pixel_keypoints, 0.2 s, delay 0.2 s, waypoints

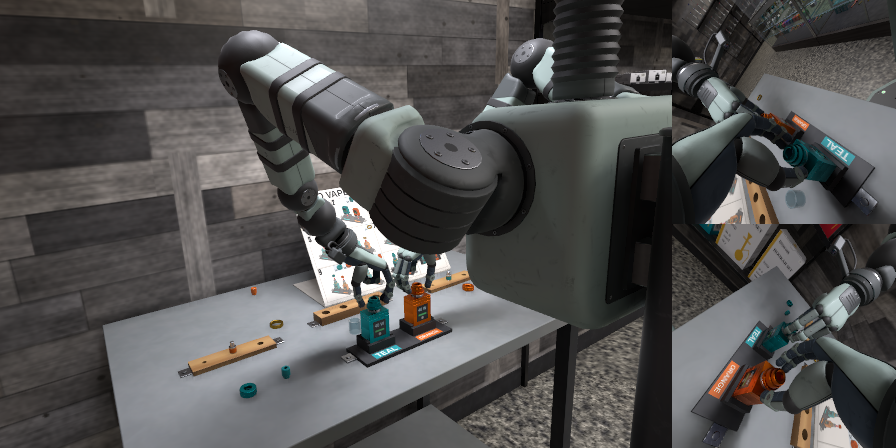R 169 127 888, 6 97 24, -94 14 -32, 36, tips 12 15 105, 20 63 105, 5 64 106, -8 33 55. L 72 146 833, 7 97 22, -93 14 -34, 36, tips 13 -15 104, 20 -64 105, 5 -64 105, -8 -34 55. Base. Camera 451, -7 -97 -24

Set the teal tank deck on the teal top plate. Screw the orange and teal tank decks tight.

R578507499582582520576599477t500500500i501500500m500500500r500500499 L533522498532620476541601521t499500500i500499500m500500500r500500500 B500500500
